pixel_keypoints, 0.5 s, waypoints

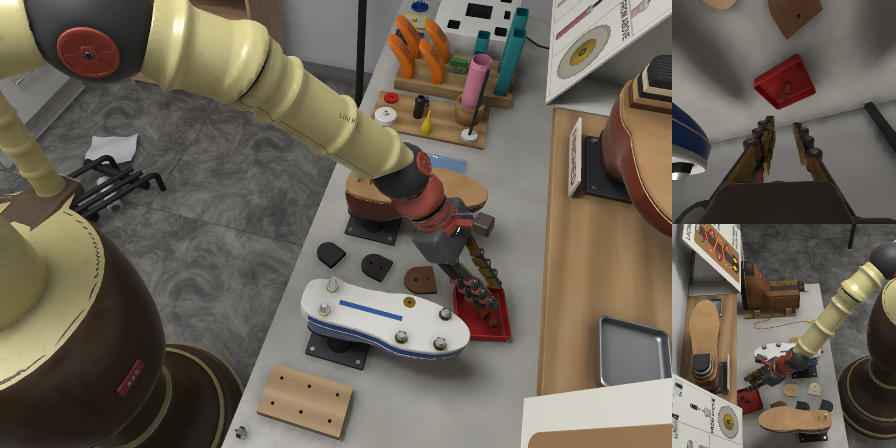R 254 109 817, 58 66 46, 51 -75 43, 30. Camera 854, -1 -59 -81

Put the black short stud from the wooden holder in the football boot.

R582485360599582398626554372
